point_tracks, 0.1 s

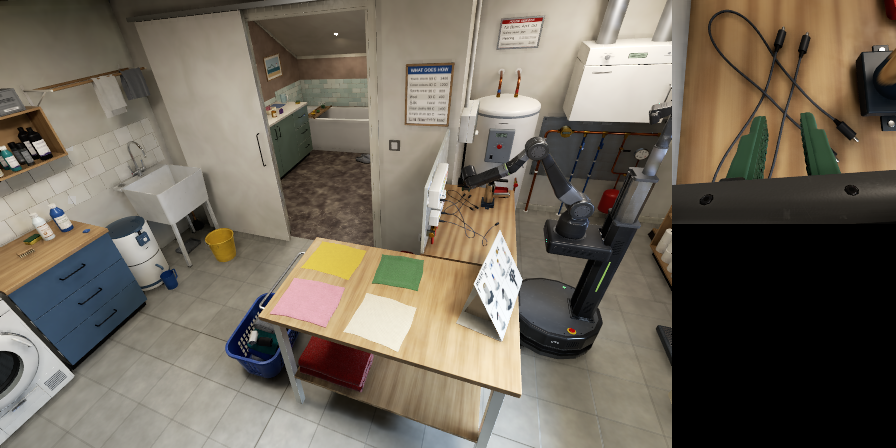R 857 -228 2175, 27 35 90, 94 12 -33, 27. Base. Camera 1252, -9 -82 -56
0: (466.5, 180.1, 2.068)
1: (461.2, 188.2, 2.183)
2: (468.7, 188.8, 2.168)
base: (0.000, 0.000, 0.000)

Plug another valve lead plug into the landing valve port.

0: (465.8, 180.9, 2.130)
1: (462.5, 188.5, 2.244)
2: (469.7, 189.6, 2.223)
